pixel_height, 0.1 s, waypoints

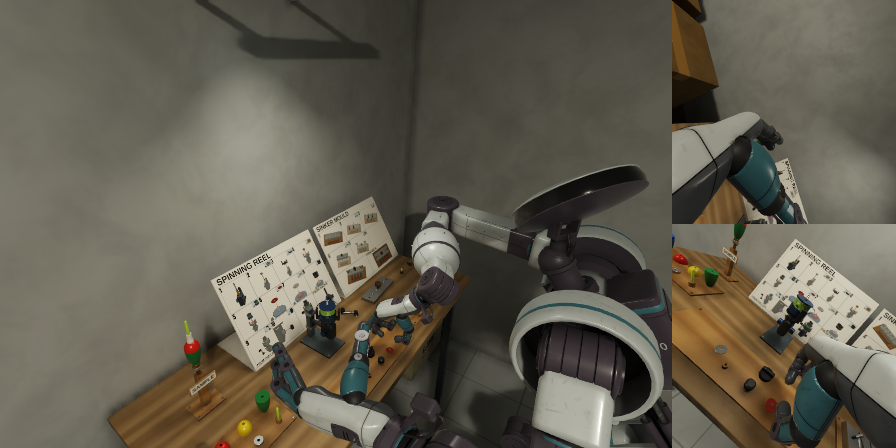R 142 760 826, -2 100 4, -89 -4 46, 17, tips 24 32 133, 26 83 135, 9 54 90. L -33 408 436, -14 -12 98, 97 -24 11, 119, tips 21 14 152, 30 -130 154, 6 -130 154. Base. Camera 817, -1 41 91, 100 3 0

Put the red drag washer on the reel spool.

R389341042497501501499t500500500i500501501m500500502 L321342409500500501500t500500500i500500500m500500500 B500500500
